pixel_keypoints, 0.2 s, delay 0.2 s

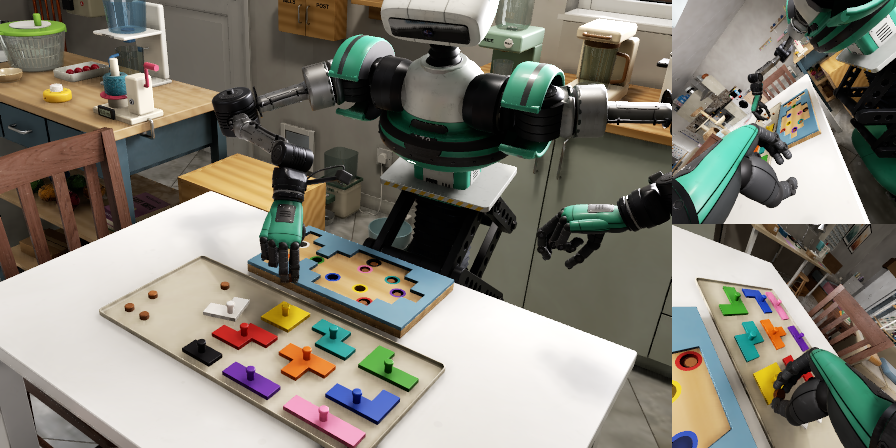R -85 94 1253, -3 89 46, -10 45 -89, 11, tips 15 32 125, 24 56 126, 6 59 125, -10 40 63, -21 39 57. L 396 57 1166, -29 80 53, 88 44 -18, 26, tips 15 -26 124, 23 -67 125, 6 -67 125, -10 -40 67, -21 -39 60. Base. Camera 737, 3 -89 -46

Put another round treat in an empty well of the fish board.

R509485529507563524506571532t499505499i500498499m500499500r500501499l500501499 L755464500734556500708537500t500500500i500500500m500500500r500500500l500500500 B500500500
